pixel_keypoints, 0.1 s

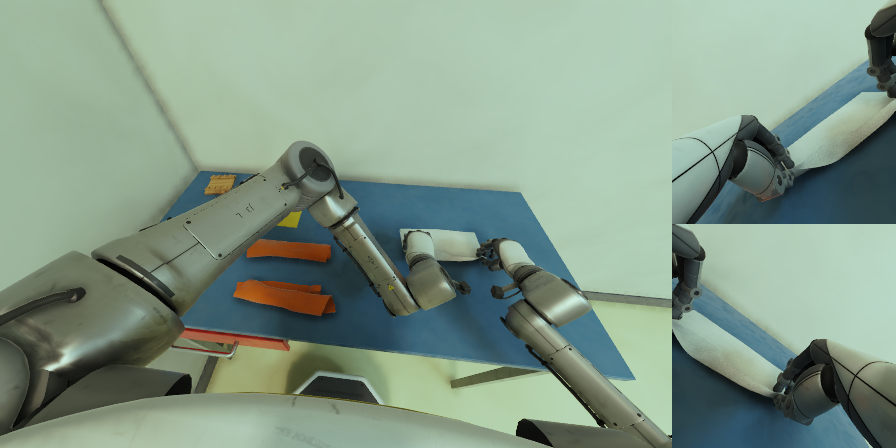R 441 101 671, 5 27 96, 9 -96 27, 0, tips 18 46 132, 25 60 134, 6 61 134, -11 57 131. L 240 82 686, 7 28 96, -12 95 -27, 1, tips 18 -46 132, 25 -62 135, 7 -63 135, -11 -58 132. Base. Head 6 50. Camera 737, 0 -64 -77

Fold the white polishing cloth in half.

R673540503645554502645544502t500508497i499494498m500499499 L589527502577541503577536499t500493497i499506498m500504499r500500500 B500500500 E500500
